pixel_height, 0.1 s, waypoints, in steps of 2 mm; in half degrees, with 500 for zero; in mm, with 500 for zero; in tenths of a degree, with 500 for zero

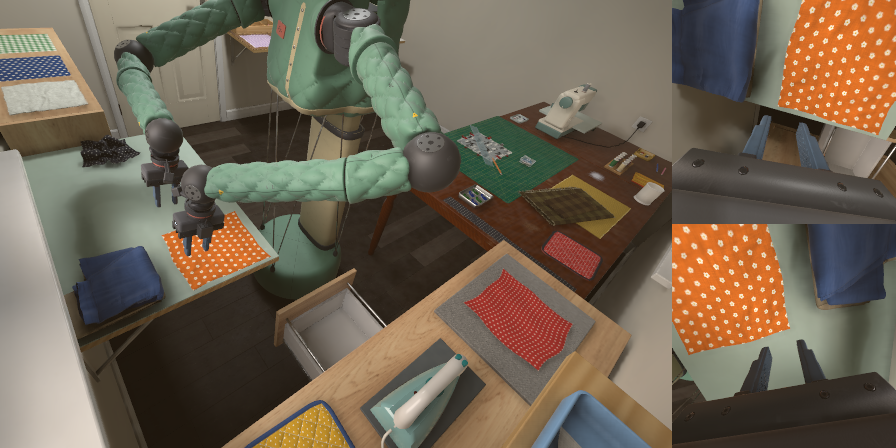R -389 714 760, -11 99 -12, -77 -16 -62, 36. L -254 714 593, -15 99 -9, 77 17 62, 37. Base. Camera 1663, 11 69 72, 99 -16 0

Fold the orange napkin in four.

R184206451509500492500 L214250451506500489500 B500500500
